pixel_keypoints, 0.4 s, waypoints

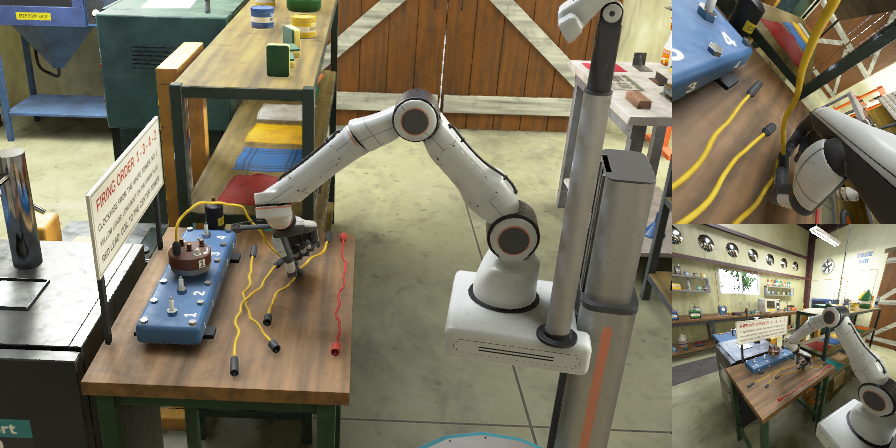R -109 128 2050, 20 89 41, 9 -43 90, 9, tips 24 44 155, 25 88 157, 9 62 106, -14 57 94, -30 56 84. Base. Camera 1007, 2 -90 -43

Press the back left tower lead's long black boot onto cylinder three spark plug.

R450511500460572502461566499t501503500i501494500m500500499r500499500l501500500 B501500500
